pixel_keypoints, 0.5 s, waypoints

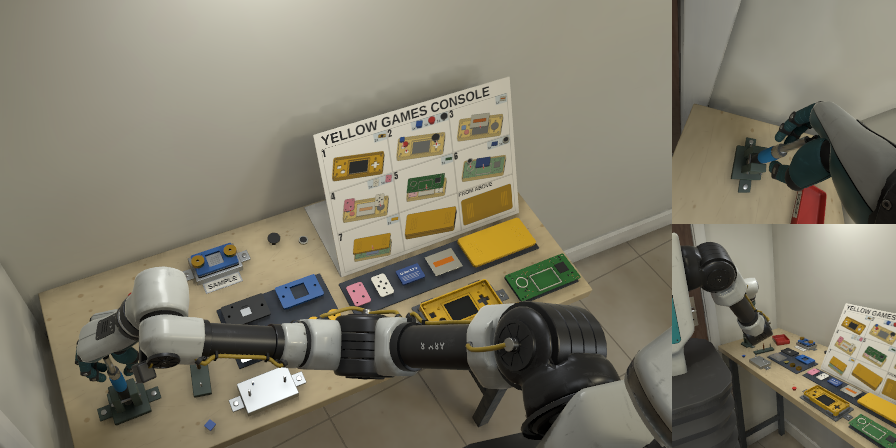R -354 234 1125, -3 60 80, -100 3 -6, 26, tips 15 27 124, 24 67 125, 6 68 125, -10 41 64, -21 39 58. Base. Camera 1993, 4 -59 -80

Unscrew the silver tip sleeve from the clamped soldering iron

R260665499285737487272700511t500500500i500500500m500500500r500499502l500500501 B500500500
